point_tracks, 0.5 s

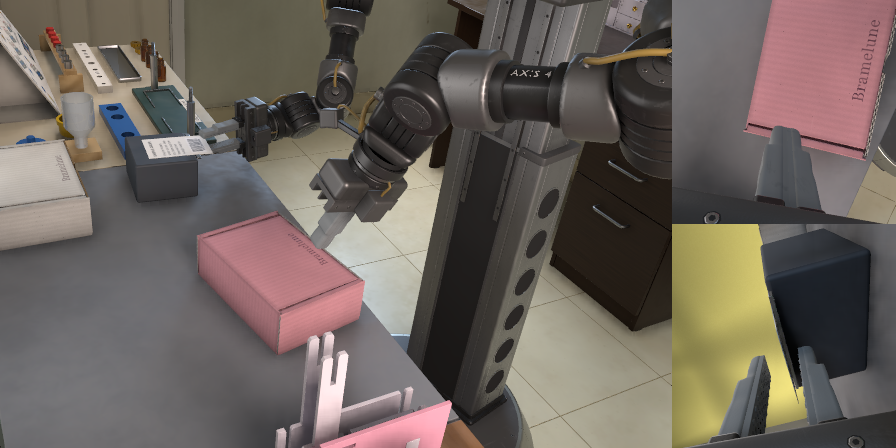R -239 -153 1314, -79 31 -52, -4 83 55, 24. L -18 17 919, -49 67 56, 73 -4 68, 0. Base. Camera 668, 10 -84 -53
0: (261.2, 125.2, 1.377)
1: (205.7, 130.1, 1.302)
2: (207.3, 151.3, 1.326)
10: (369.2, 170.6, 0.852)
11: (327.0, 235.8, 0.926)
12: (315.6, 236.6, 0.912)
base: (0.000, 0.000, 0.000)

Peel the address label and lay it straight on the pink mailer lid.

0: (261.2, 125.4, 1.377)
1: (206.1, 136.2, 1.308)
2: (206.8, 145.9, 1.319)
10: (369.1, 170.6, 0.852)
11: (327.1, 235.8, 0.926)
12: (315.4, 236.5, 0.912)
